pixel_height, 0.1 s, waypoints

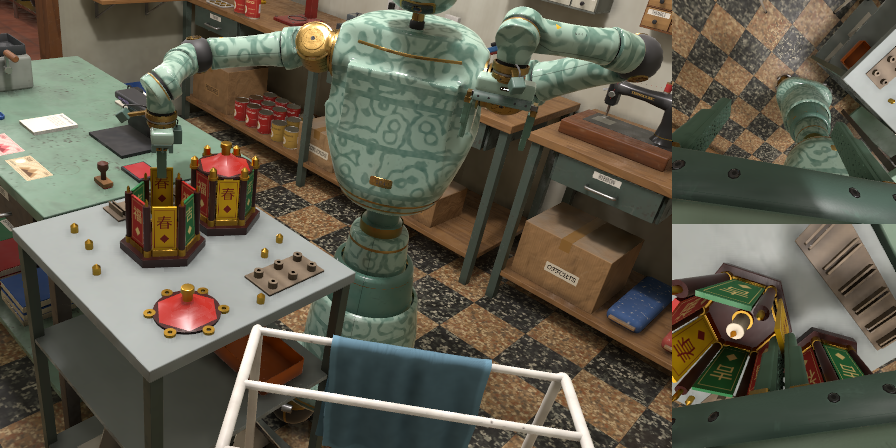R -321 691 1358, 0 100 1, -27 -1 96, 4. L 378 444 1201, 0 100 -1, -95 0 30, 110. Base. Camera 852, 7 50 87, 99 -13 0

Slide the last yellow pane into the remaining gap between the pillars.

R161173160500500500496 L491136408501500500500 B500500500
